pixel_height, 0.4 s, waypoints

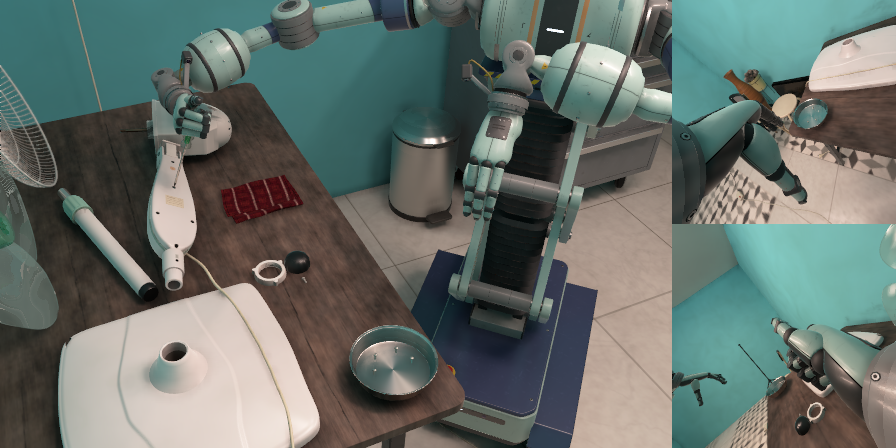R -223 738 1185, 90 17 -40, -36 -24 -90, 0, tips 68 94 80, 22 39 61, 5 38 58, -12 34 52. L 239 725 959, 0 100 0, 37 0 93, 96, tips 15 12 123, 21 -106 124, 4 -106 125, -13 -107 122. Camera 982, 0 64 77, 100 0 0

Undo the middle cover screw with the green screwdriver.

R211129253485547498500t496502500i500504497m500506495r500505495 L478189258500500500500
